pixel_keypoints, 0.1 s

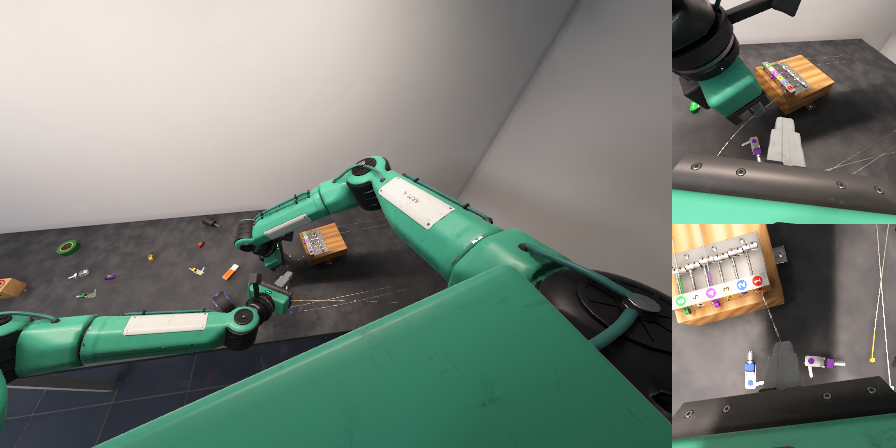R -163 135 792, 40 49 77, 29 73 -62, 0. L -147 161 687, 31 -36 88, 93 28 -22, 0. Base. Head -22 51. Camera 753, 0 -62 -78

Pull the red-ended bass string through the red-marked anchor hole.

R433534499 L429615500454578500449575500 B500500500
